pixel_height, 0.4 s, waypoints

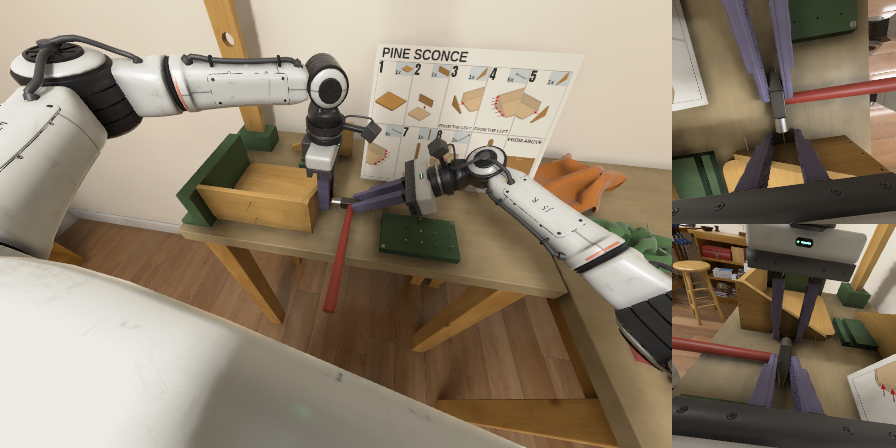R 54 395 375, -85 51 15, 17 0 98, 21. L -23 398 389, -3 100 1, -19 1 -98, 34. Base. Head 20 52. Camera 415, 0 79 62, 100 0 0

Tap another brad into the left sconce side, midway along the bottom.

R356201021499500501480 L332198017500500500500 B500500500 E499500
